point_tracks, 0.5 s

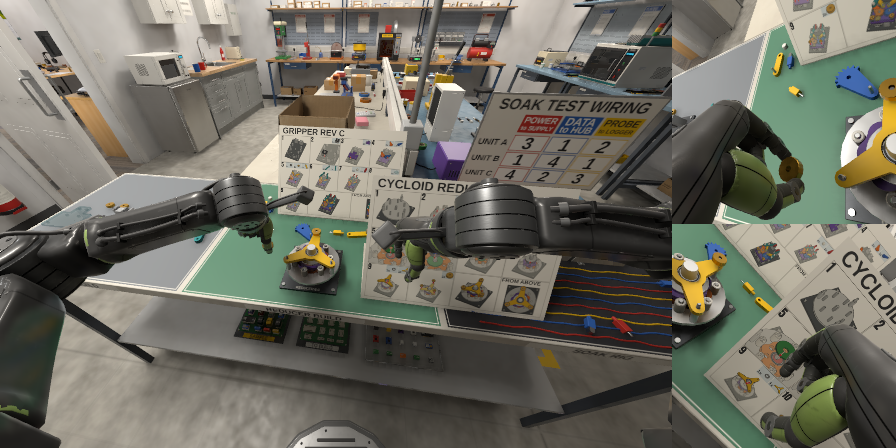R 131 77 431, 0 75 66, -11 -66 74, 25, tips 15 19 124, 15 75 125, 7 44 74, -10 40 66, -21 39 59. L -164 46 534, 1 75 67, 39 61 -69, 10, tips 16 -29 124, 15 -64 126, 7 -45 63, -10 -43 56, -22 -41 51. Base. Head 0 41. Camera 1394, 0 -75 -66
0: (418.2, 214.5, 0.351)
1: (407.1, 272.5, 0.414)
2: (399.1, 253.9, 0.448)
3: (0.015, 0.019, 0.124)
4: (0.015, 0.075, 0.125)
5: (0.007, 0.044, 0.074)
6: (-0.010, 0.040, 0.066)
7: (-0.021, 0.039, 0.059)
10: (253.6, 201.7, 0.454)
11: (267.2, 246.8, 0.524)
12: (264.9, 238.2, 0.544)
13: (0.016, -0.029, 0.124)
14: (0.015, -0.064, 0.126)
15: (0.007, -0.045, 0.063)
16: (-0.010, -0.043, 0.056)
17: (-0.022, -0.041, 0.051)
base: (0.000, 0.000, 0.000)
head: (0.001, 0.721)

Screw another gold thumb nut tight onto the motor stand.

0: (418.4, 214.7, 0.351)
1: (407.2, 272.6, 0.414)
2: (399.3, 254.1, 0.448)
3: (0.015, 0.020, 0.124)
4: (0.015, 0.075, 0.126)
5: (0.007, 0.044, 0.073)
10: (272.4, 207.2, 0.459)
11: (283.8, 249.1, 0.534)
12: (279.5, 244.4, 0.545)
13: (0.016, -0.041, 0.121)
14: (0.018, -0.049, 0.122)
17: (-0.021, -0.041, 0.051)
head: (0.003, 0.720)
